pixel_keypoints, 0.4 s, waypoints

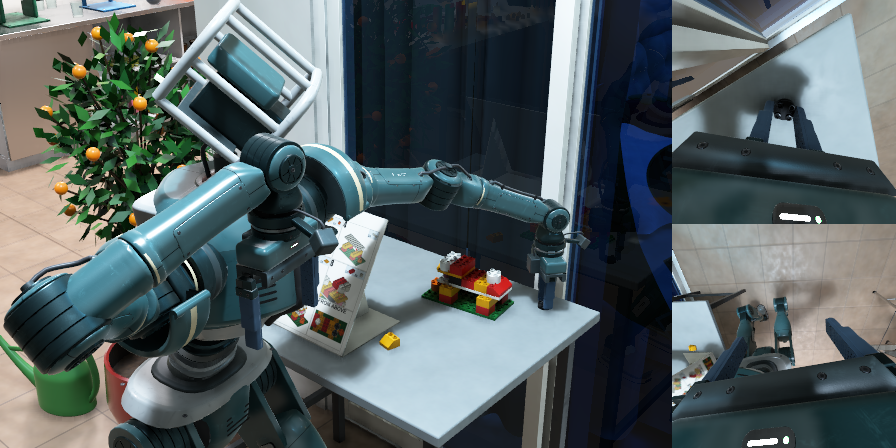R -67 118 1093, 3 91 41, -54 36 -76, 110. L 478 173 1960, 3 91 41, 9 40 -91, 29. Base. Camera 988, -3 -91 -41

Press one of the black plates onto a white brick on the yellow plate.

R442509500476605500415671500 L710543500708616507706610494 B499500500
